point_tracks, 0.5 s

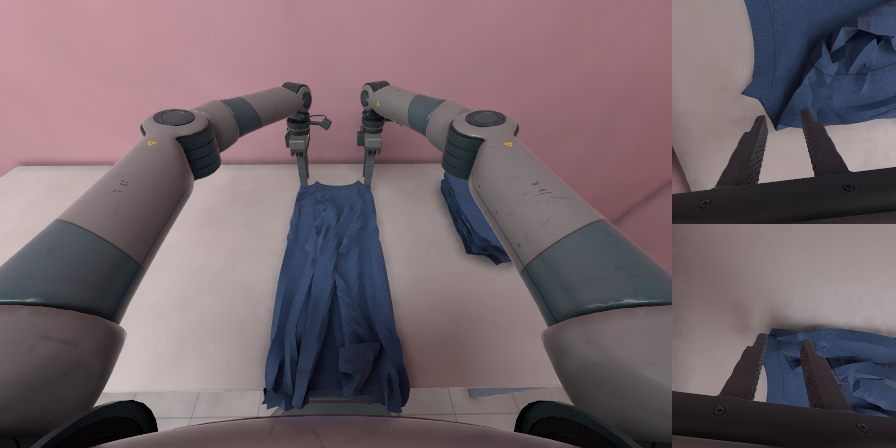R 111 -167 801, 0 73 69, 0 69 -73, 42. L -111 -159 794, 0 73 69, 0 69 -73, 42. Base. Head 0 49. Camera 1342, 0 -66 -76
0: (369.6, 143.8, 0.718)
1: (365.1, 171.9, 0.823)
2: (366.8, 181.1, 0.778)
10: (300.2, 145.5, 0.712)
11: (302.9, 183.0, 0.772)
12: (304.7, 173.5, 0.817)
base: (0.000, 0.000, 0.000)
head: (0.000, 0.850)

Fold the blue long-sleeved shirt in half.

0: (369.0, 145.0, 0.725)
1: (364.8, 172.8, 0.829)
2: (366.4, 182.0, 0.784)
10: (300.6, 146.9, 0.718)
11: (303.1, 184.0, 0.778)
12: (304.9, 174.6, 0.823)
